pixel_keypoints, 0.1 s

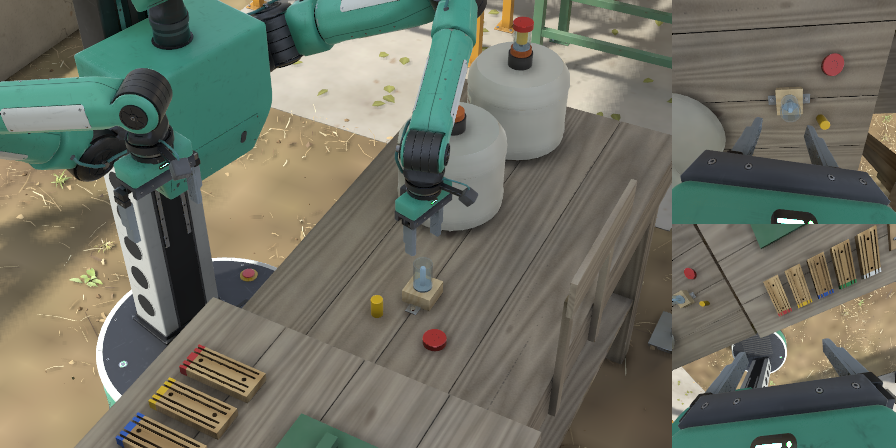R -261 -16 1576, 4 75 66, -69 50 -52, 110. L 165 28 1950, 4 74 67, -69 51 -52, 62. Camera 1455, -4 -75 -66

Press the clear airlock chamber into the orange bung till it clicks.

R317390500362453500296515500 L585463503571552502598519502
